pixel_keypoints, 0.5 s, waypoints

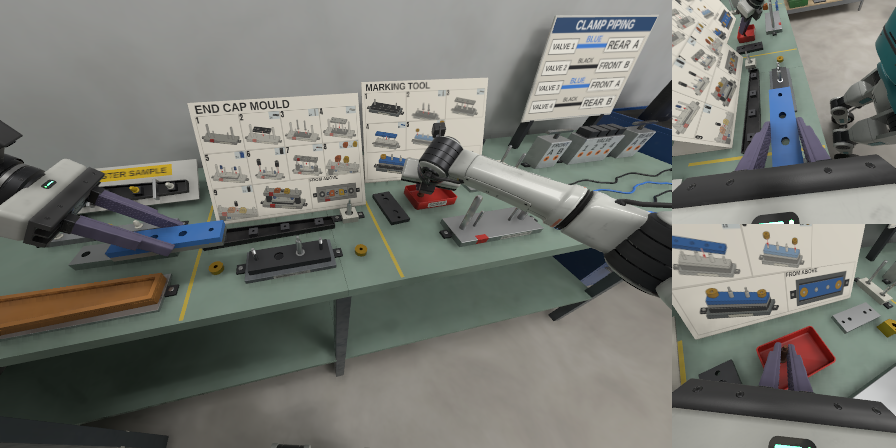R 262 -112 672, 25 5 97, 93 25 -25, 12. L -301 23 403, 69 41 60, 21 68 -70, 46. Base. Head 2 44. Camera 429, 0 -72 -70

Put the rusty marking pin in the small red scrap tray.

R592431506576442509595449501 L240471495327534504337501487
